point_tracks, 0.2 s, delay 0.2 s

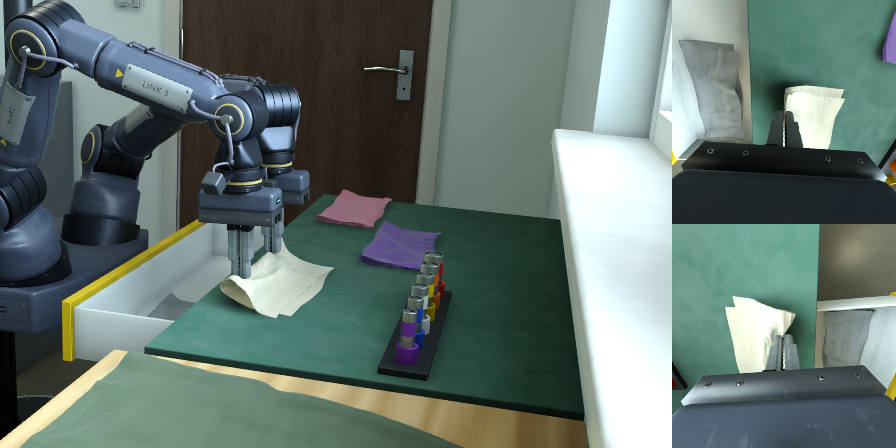R -138 67 1250, -1 97 24, -98 -7 21, 2. L -103 33 1396, -2 97 24, 98 7 -21, 2. Base. Camera 1206, 6 -97 -25
0: (239.2, 188.2, 1.221)
1: (247.5, 269.8, 1.247)
2: (232.9, 268.6, 1.252)
10: (271.5, 170.4, 1.367)
11: (278.3, 243.8, 1.394)
12: (265.1, 242.8, 1.398)
base: (0.000, 0.000, 0.000)

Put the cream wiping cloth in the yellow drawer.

0: (237.7, 170.1, 1.220)
1: (248.3, 252.4, 1.244)
2: (231.7, 251.4, 1.250)
10: (269.3, 153.7, 1.365)
11: (278.7, 227.5, 1.390)
12: (263.8, 226.8, 1.396)
